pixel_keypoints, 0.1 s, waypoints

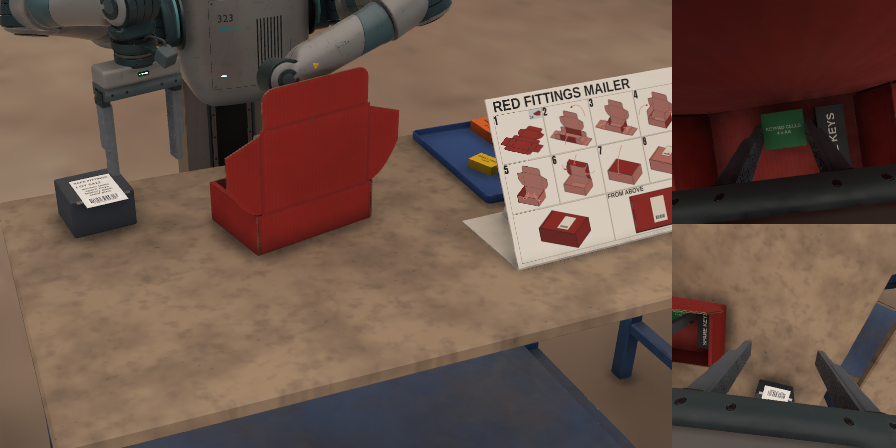R -307 -106 1595, -1 87 49, -81 28 -51, 100. L -64 -17 1853, 13 94 30, -81 28 -51, 62. Base. Camera 917, 1 -87 -49

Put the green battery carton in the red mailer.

R303296501343387500276415500 L455396501445498500485478502 B500500500
